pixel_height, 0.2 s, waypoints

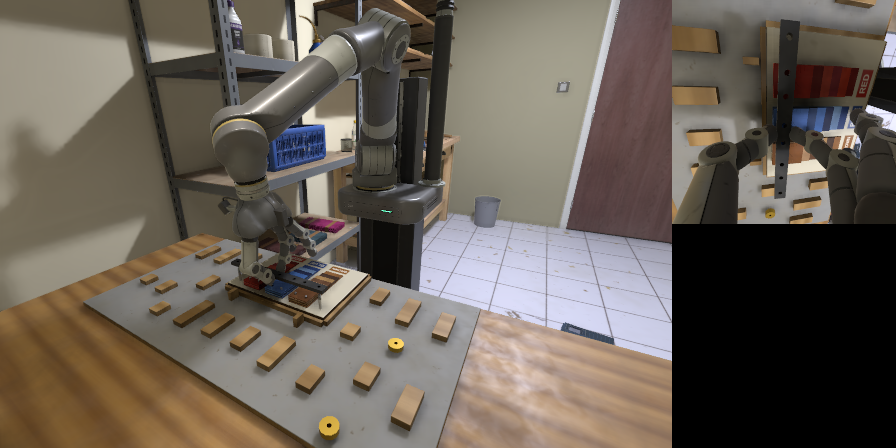R -140 321 595, 9 99 14, 52 -17 84, 13, tips 0 -20 175, 30 95 176, 0 17 178, -30 95 176. Base. Camera 408, -1 35 94, 100 3 0

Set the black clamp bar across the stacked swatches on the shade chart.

R274272080497499503487t500512495i500501499m500480492r500500500 B500500500
